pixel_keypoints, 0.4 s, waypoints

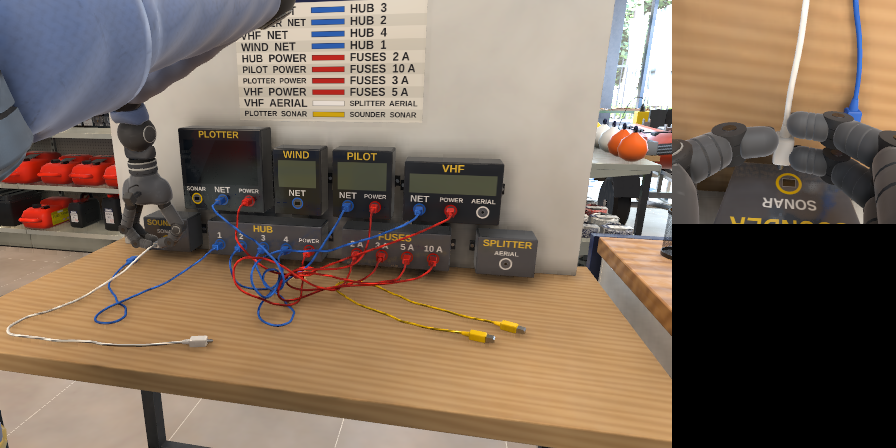R -416 52 1137, 3 93 37, -98 -5 19, 7, tips 0 -16 158, 15 11 159, -15 15 160. Base. Camera 413, 0 -96 -28

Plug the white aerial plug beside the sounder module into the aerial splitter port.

R304425417318505420309504419t500522485i500483490m500480489 B500500500
